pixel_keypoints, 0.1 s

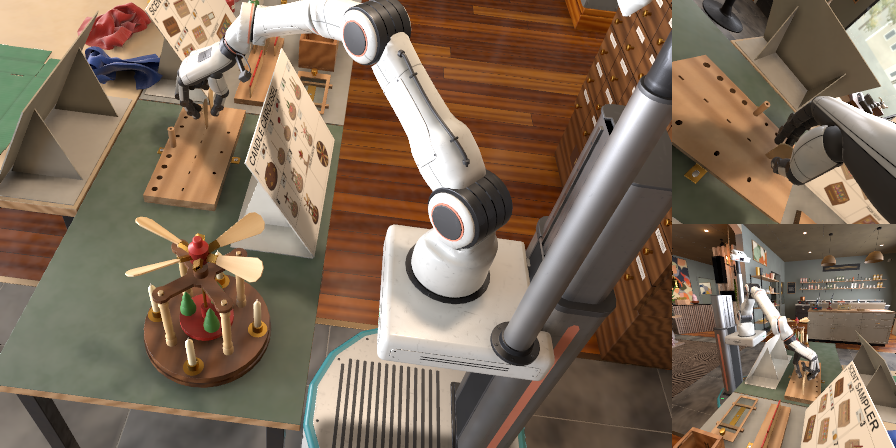R -338 -296 1551, -7 56 83, -100 -3 -7, 24, tips 22 44 176, 34 89 178, 9 89 178, -14 57 94, -30 56 85. Base. Camera 1059, 9 -67 -74

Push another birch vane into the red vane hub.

R363275500377328500360327500t500500500m500500500r500500500l500500499 B500500500
